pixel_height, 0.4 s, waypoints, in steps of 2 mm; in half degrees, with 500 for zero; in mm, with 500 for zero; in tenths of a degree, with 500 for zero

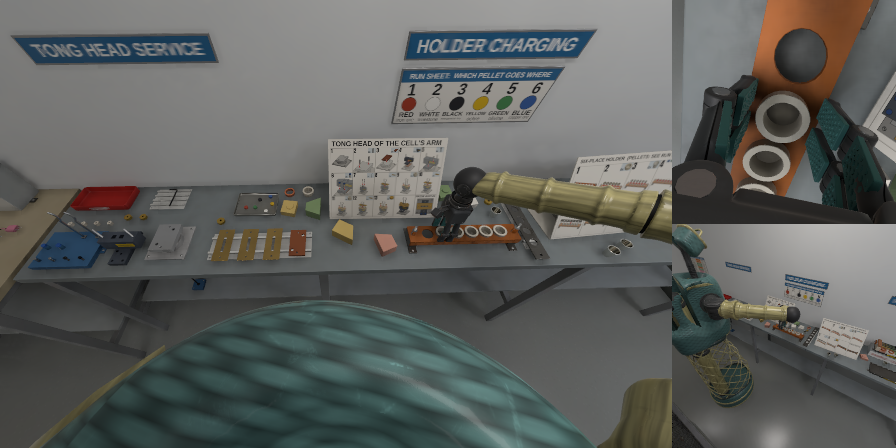R 379 722 494, 1 100 -1, -3 1 100, 57. Base. Camera 1636, 0 81 59, 100 0 0

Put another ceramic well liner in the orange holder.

R442227462500500500501 B500500500
